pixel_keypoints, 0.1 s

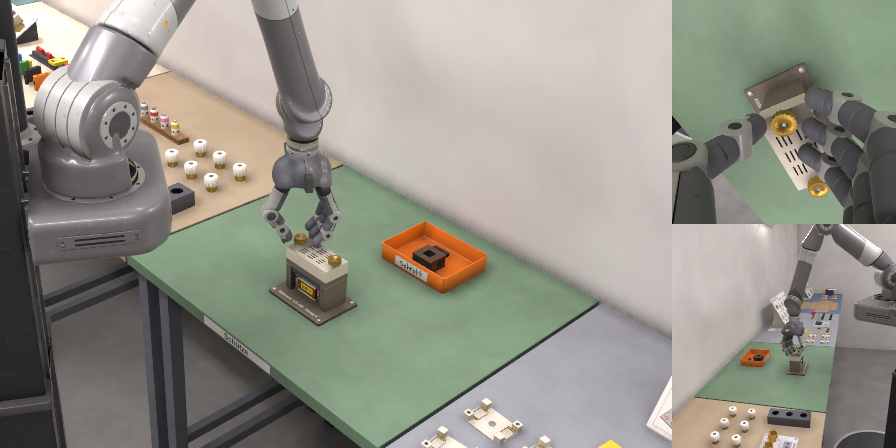R -70 13 1877, -4 85 52, 97 -10 24, 32, tips 0 -29 176, 30 27 178, 0 27 178, -30 26 178. Base. Camera 1123, 4 -85 -52

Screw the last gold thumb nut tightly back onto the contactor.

R465428500453516494475501506t500499500i500500499m500499500r500500500 B500500500
